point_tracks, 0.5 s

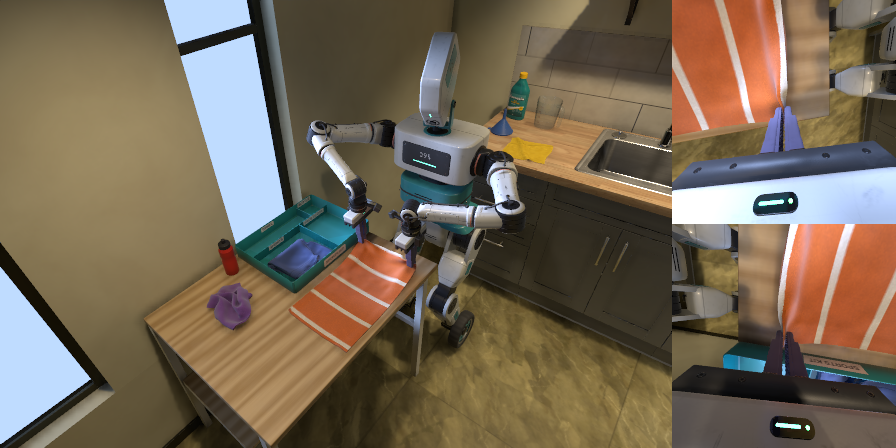R 106 60 1637, 13 73 67, -65 58 -50, 6. L 280 144 1511, 13 73 68, 64 -58 50, 4. Base. Camera 1132, -7 -78 -62
0: (358.7, 215.8, 1.557)
1: (363.3, 236.0, 1.644)
2: (359.4, 239.8, 1.631)
10: (410.1, 239.2, 1.430)
11: (412.1, 259.7, 1.517)
12: (408.5, 263.8, 1.505)
base: (0.000, 0.000, 0.000)

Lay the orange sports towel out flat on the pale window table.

0: (359.3, 218.3, 1.567)
1: (365.9, 235.9, 1.660)
2: (361.9, 240.3, 1.648)
10: (410.2, 241.7, 1.441)
11: (413.8, 259.7, 1.532)
12: (411.0, 263.4, 1.524)
